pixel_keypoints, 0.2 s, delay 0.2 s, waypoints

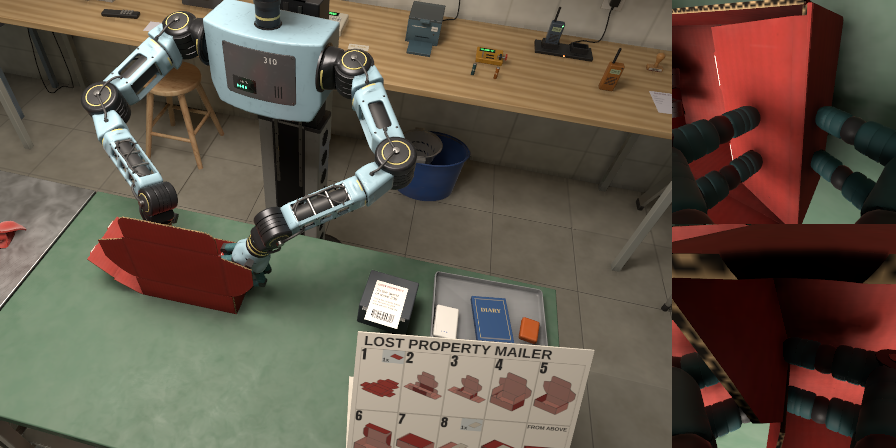R -444 116 1291, -18 79 58, 97 25 -4, 0, tips 19 -7 108, 19 6 108, -19 6 105, -19 -7 107. L -239 120 1236, -48 51 71, 85 47 23, 35, tips 19 28 119, 19 -23 118, -19 -23 118, -19 27 119. Base. Camera 1882, 5 -67 -74

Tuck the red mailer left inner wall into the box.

R325514500320567501331571501t500509493i500486489m500484483r500516483 L411536504412583504388569508t500500498i500497500m500497500r500497498 B500500500
